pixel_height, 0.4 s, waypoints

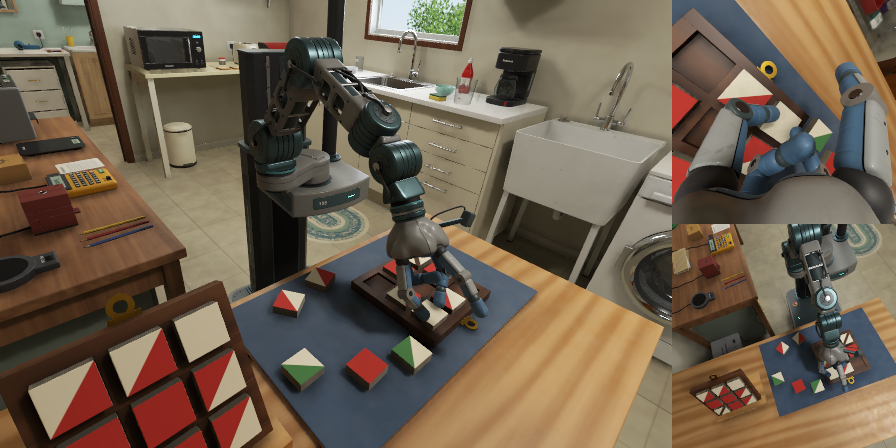R 199 438 480, 31 85 -42, -76 -5 -65, 27, tips 0 -21 157, 94 0 157, 0 25 160, 23 0 99. Base. Camera 494, 3 51 86, 100 -6 0

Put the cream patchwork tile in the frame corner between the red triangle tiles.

R430303057500500500512t500489500i500500500m500501500r500500500 B500500500
